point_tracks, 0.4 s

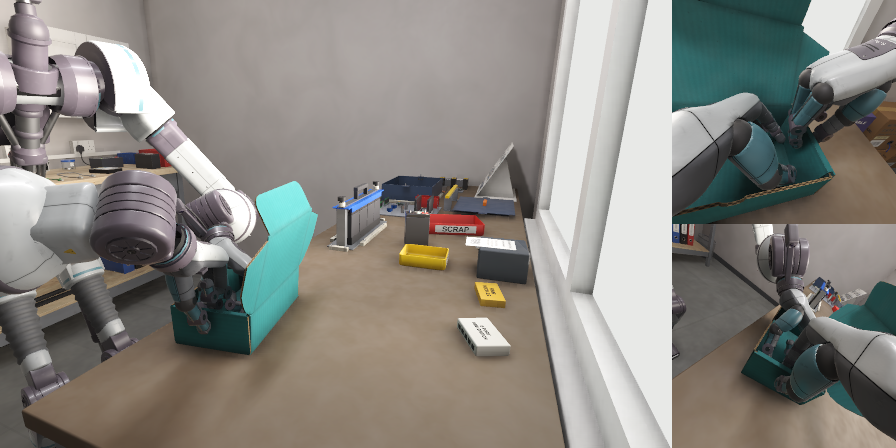R -209 154 619, 4 93 38, 24 -37 90, 0, tips 22 46 152, 24 76 153, 8 55 79. L -201 172 663, -17 88 -44, -97 -7 24, 27, tips 21 -25 153, 22 -90 154, 9 -54 93. Base. Camera 364, 0 -97 -26
0: (194.1, 251.3, 0.574)
1: (203.7, 320.8, 0.610)
2: (210.3, 313.6, 0.628)
3: (0.022, 0.046, 0.152)
4: (0.024, 0.076, 0.153)
5: (0.008, 0.055, 0.079)
10: (239.4, 258.1, 0.716)
11: (208.3, 319.4, 0.669)
12: (232.2, 322.8, 0.658)
13: (0.021, -0.025, 0.153)
14: (0.022, -0.090, 0.154)
15: (0.009, -0.054, 0.093)
base: (0.000, 0.000, 0.000)

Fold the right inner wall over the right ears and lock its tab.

0: (195.2, 252.1, 0.576)
1: (204.5, 321.3, 0.613)
2: (211.1, 314.0, 0.630)
3: (0.027, 0.075, 0.140)
4: (0.027, 0.055, 0.146)
5: (0.008, 0.056, 0.080)
10: (233.3, 262.7, 0.696)
11: (200.7, 326.3, 0.648)
12: (225.4, 329.9, 0.637)
13: (0.021, -0.026, 0.153)
